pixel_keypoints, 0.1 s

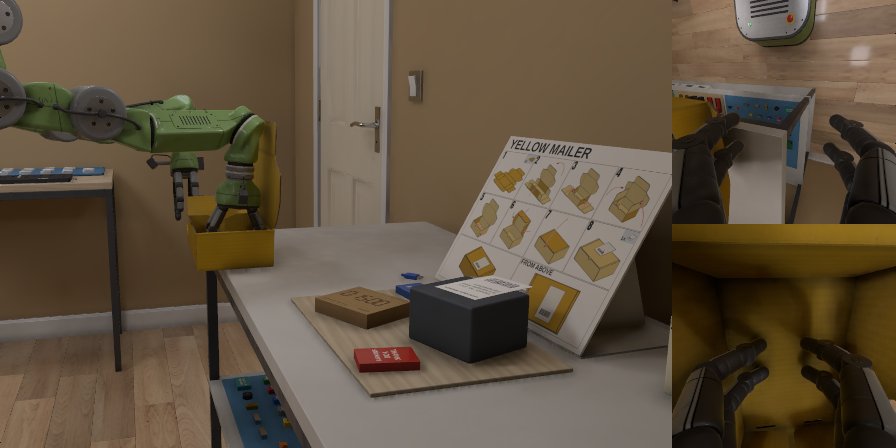R -214 53 1476, -10 98 16, -96 -5 -29, 36, tips 19 -26 146, 18 26 147, -18 28 146, -18 -26 146. L -371 -34 1746, 9 99 -14, -26 16 95, 100, tips 19 59 147, 18 -57 147, -18 -56 147, -18 57 147. Base. Camera 1123, 0 -98 -18

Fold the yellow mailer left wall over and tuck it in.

R404458501411544500382540499t500496501i500502499m500501501r500493502 L352399490354476486356463493t500495500i500511500m500511500r500488500 B500500500
